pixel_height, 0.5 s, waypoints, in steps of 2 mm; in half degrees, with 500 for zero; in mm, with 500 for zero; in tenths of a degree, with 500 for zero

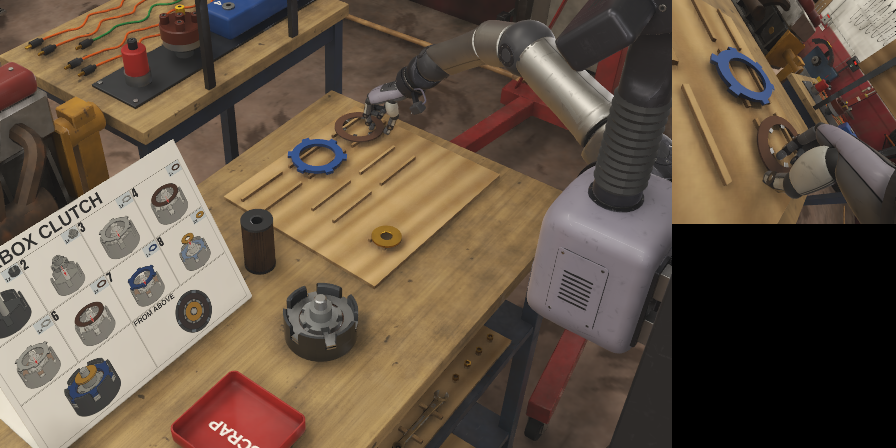R 89 1068 1478, -4 100 2, -92 -4 38, 11, tips 13 23 105, 13 56 106, 5 36 62, -8 34 55. Base. Camera 1938, 0 67 74, 100 0 0

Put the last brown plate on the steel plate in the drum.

R386129433500499501500t500500500i500501500m500500501r500500500 B500500500
